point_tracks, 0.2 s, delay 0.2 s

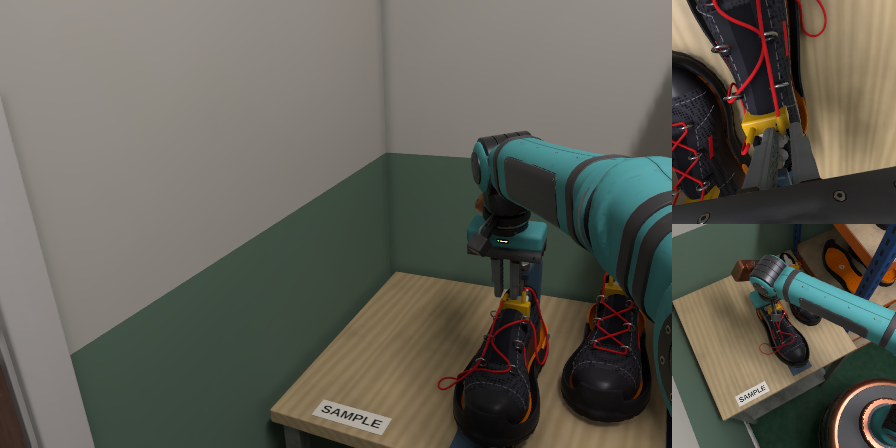R 276 106 957, 14 86 49, -88 -11 46, 13. Camera 615, -7 -93 -36
0: (505.4, 224.4, 0.899)
1: (516.2, 290.1, 0.949)
2: (495.3, 286.7, 0.965)

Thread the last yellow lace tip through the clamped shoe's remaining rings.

0: (505.0, 222.8, 0.892)
1: (514.6, 294.5, 0.930)
2: (490.8, 290.5, 0.947)
